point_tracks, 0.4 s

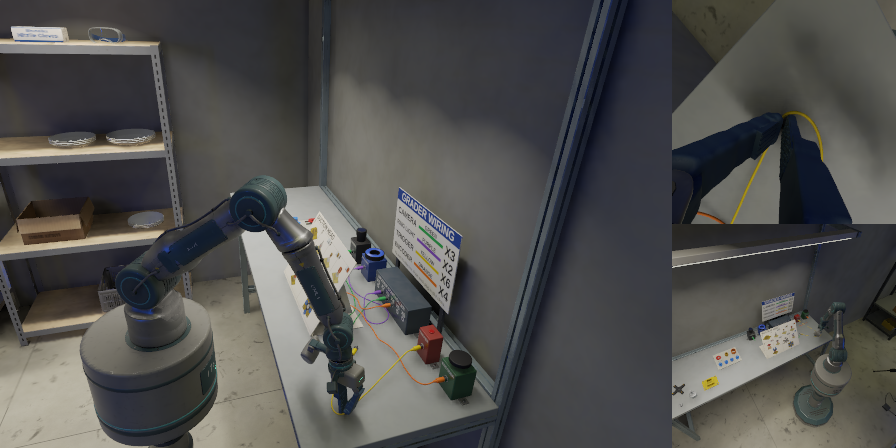R 24 499 1154, 7 93 36, -80 -16 58, 4. Base. Camera 957, 3 -90 -43
0: (341.0, 371.3, 1.111)
1: (347.7, 408.9, 1.146)
2: (340.4, 405.2, 1.161)
base: (0.000, 0.000, 0.000)

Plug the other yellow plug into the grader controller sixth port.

0: (329.1, 381.7, 1.079)
1: (336.8, 420.4, 1.113)
2: (328.6, 416.0, 1.129)
